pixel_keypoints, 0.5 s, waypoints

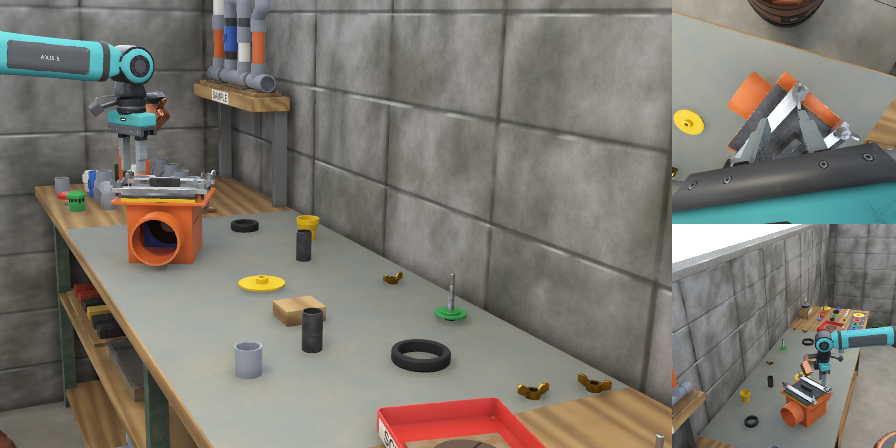R -456 -131 1856, -2 97 24, -80 -16 57, 40. Camera 547, 2 -97 -24

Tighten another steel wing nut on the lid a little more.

R331330501345409517318411485
